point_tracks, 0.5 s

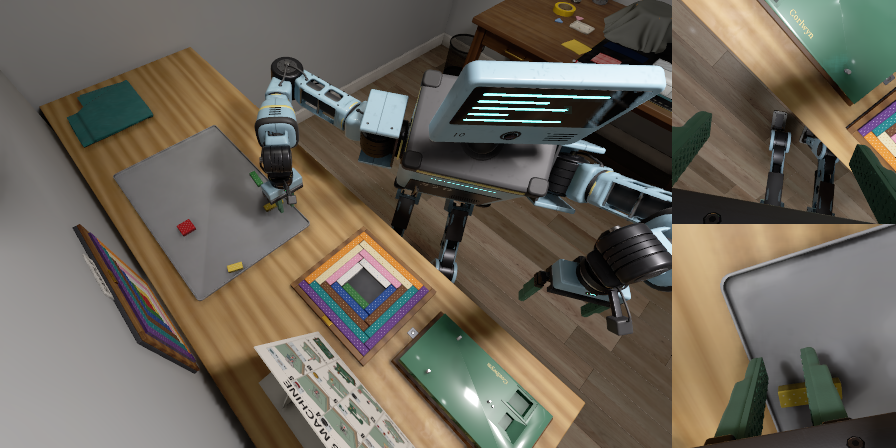R -156 -57 1078, -2 54 84, -79 51 -34, 28. L 434 155 688, -3 53 85, -96 -24 12, 110. Base. Camera 948, 3 -53 -85
0: (280.5, 179.7, 0.977)
1: (291.3, 200.8, 1.087)
2: (278.4, 208.4, 1.070)
10: (593.9, 276.9, 0.587)
11: (520.4, 292.8, 0.696)
12: (588.5, 310.0, 0.680)
base: (0.000, 0.000, 0.000)

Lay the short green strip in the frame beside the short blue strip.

0: (256.2, 154.1, 1.031)
1: (268.7, 176.6, 1.141)
2: (255.9, 183.2, 1.125)
10: (593.9, 276.8, 0.586)
11: (520.4, 292.7, 0.695)
12: (588.6, 309.9, 0.680)
